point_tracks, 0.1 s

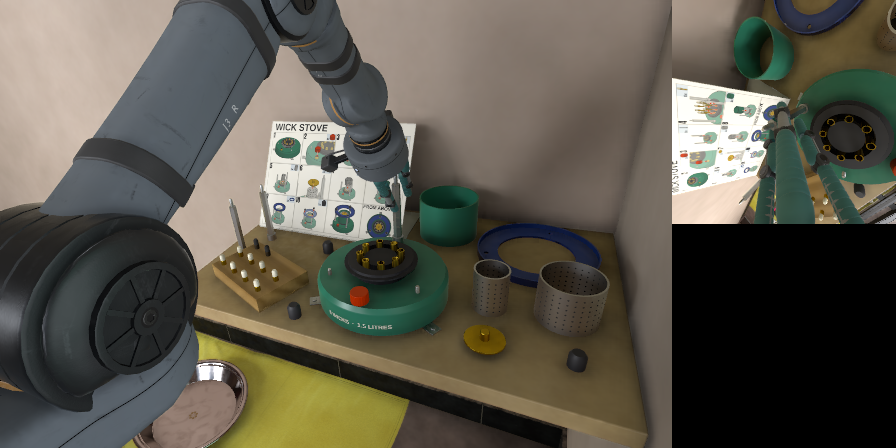R 122 -58 821, 32 41 85, 68 52 -51, 33. Base. Camera 523, -11 -88 -46
0: (381.7, 162.7, 0.719)
1: (385.1, 188.4, 0.835)
2: (404.9, 201.1, 0.807)
base: (0.000, 0.000, 0.000)

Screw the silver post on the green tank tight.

0: (390.0, 164.3, 0.713)
1: (383.9, 189.7, 0.831)
2: (406.4, 200.9, 0.810)
